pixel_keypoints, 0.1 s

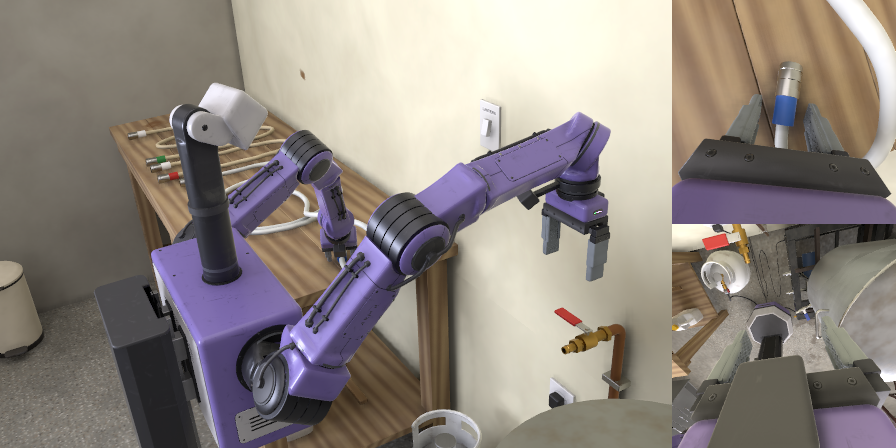R 396 58 1203, 9 88 46, 43 38 -82, 94. L 15 85 1989, 7 47 88, 100 -8 -4, 56. Camera 1008, -9 -88 -46

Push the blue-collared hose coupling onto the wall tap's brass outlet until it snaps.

R738454500 L501516500511543501498546500
